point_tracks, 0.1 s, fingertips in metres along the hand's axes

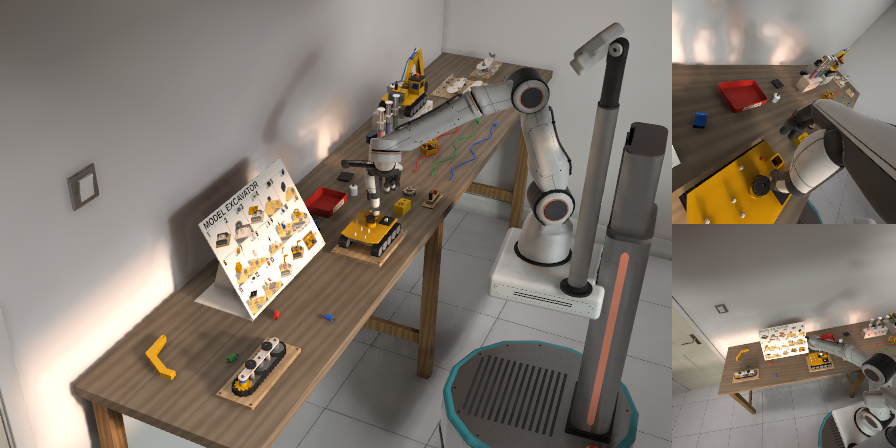R 117 -60 2642, -1 84 54, 2 -54 84, 76, tips 19 29 176, 34 126 178, 9 126 178, -14 57 94, -30 56 85. Base. Camera 1447, 0 -85 -53
0: (374.7, 169.1, 2.578)
1: (373.6, 211.8, 2.602)
2: (373.2, 195.6, 2.683)
3 thumb: (0.019, 0.029, 0.176)
4 index: (0.034, 0.126, 0.178)
5 middle: (0.009, 0.126, 0.178)
6 ring: (-0.014, 0.057, 0.094)
7 little: (-0.030, 0.056, 0.085)
base: (0.000, 0.000, 0.000)

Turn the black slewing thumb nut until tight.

0: (367.9, 171.2, 2.572)
1: (367.3, 216.4, 2.584)
2: (366.6, 195.4, 2.688)
3 thumb: (0.015, 0.000, 0.176)
5 middle: (0.009, 0.127, 0.178)
6 ring: (-0.014, 0.057, 0.093)
base: (0.000, 0.000, 0.001)
